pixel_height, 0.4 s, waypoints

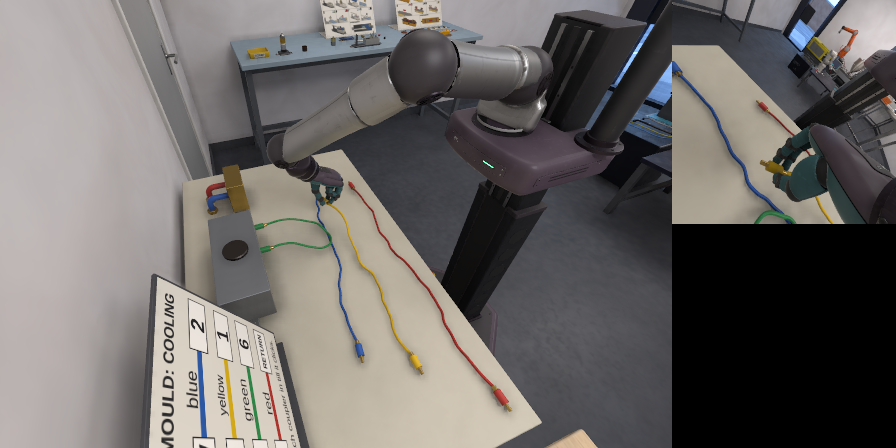R -33 578 687, 0 100 0, 85 0 53, 7, tips 14 33 124, 25 56 126, 7 55 125, -9 41 58, -21 40 52. Base. Camera 648, -1 70 71, 100 1 0

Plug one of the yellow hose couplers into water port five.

R320200084500459500493t503523491i496486495m499489495r499501499l500502498 B500500500
